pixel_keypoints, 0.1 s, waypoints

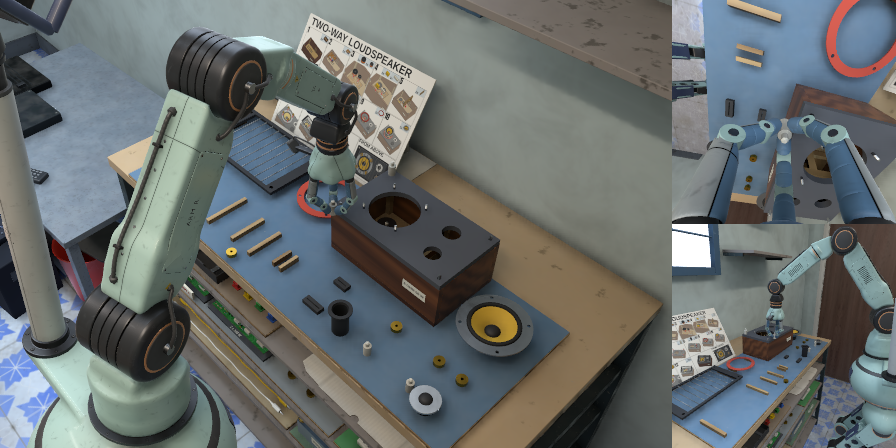R -7 -36 1409, 0 72 69, 89 -32 33, 9, tips 0 -11 146, 11 7 146, -12 7 146. Base. Camera 1115, 0 -72 -70

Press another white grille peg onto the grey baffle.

R502380507494455507510447508t500521487i474484479m526485480 B500500500
